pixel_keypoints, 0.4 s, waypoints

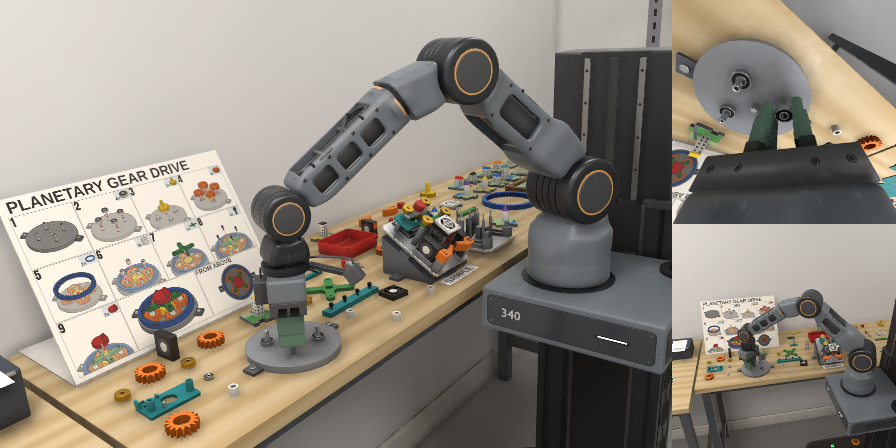R -66 164 963, 7 95 30, 7 29 -95, 21. Base. Camera 482, -7 -95 -29

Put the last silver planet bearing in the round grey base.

R448557502455662497455675508 B500500500
